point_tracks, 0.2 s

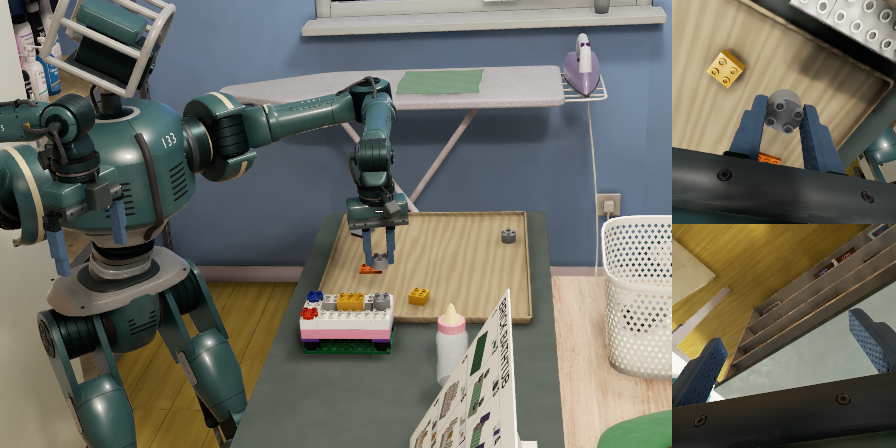R -367 41 1526, 7 92 39, 52 -37 77, 110. L 83 64 1930, 7 91 41, -99 9 -4, 30. Base. Camera 945, -7 -91 -40
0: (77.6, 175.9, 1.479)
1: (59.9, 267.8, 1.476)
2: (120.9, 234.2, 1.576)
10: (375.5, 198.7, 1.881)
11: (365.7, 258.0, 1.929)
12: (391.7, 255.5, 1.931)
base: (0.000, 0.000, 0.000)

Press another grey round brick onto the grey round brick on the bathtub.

0: (77.6, 175.9, 1.479)
1: (59.9, 267.9, 1.476)
2: (120.9, 234.1, 1.576)
10: (374.3, 204.3, 1.818)
11: (367.9, 265.6, 1.864)
12: (388.5, 263.2, 1.867)
